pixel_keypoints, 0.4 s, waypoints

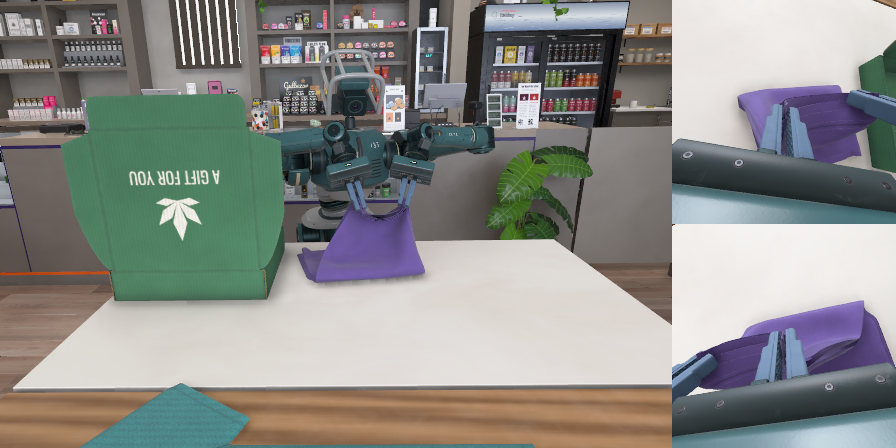R 61 -47 1118, 28 92 -28, -96 27 -10, 7. L 177 -58 1141, -28 90 -34, -96 -23 18, 7. Base. Camera 472, -2 -95 -30

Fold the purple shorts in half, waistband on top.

R509410499529469500517474499 L576407499563465499571467500 B477503500
